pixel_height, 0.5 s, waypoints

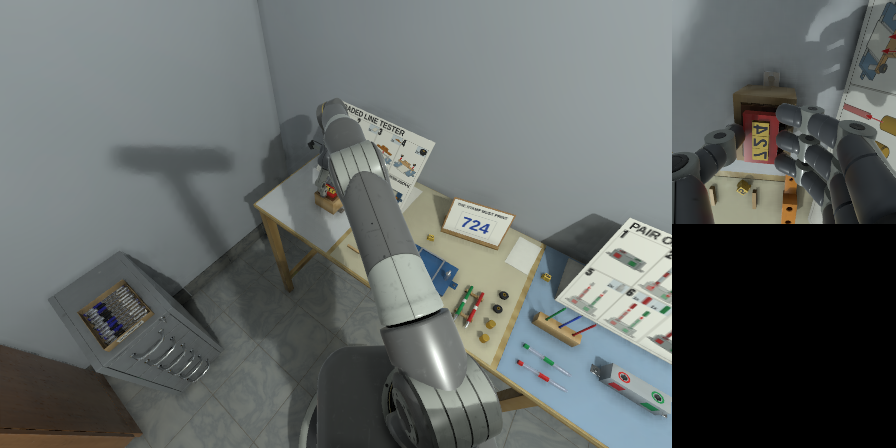R -13 758 774, -1 100 -3, 60 3 80, 33, tips 0 -55 176, 30 1 171, 0 1 171, -30 1 171. Base. Camera 846, 0 79 61, 100 0 0

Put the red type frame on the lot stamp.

R332183087500500500508t500491499i500500499m500499500r500500499 B500500500
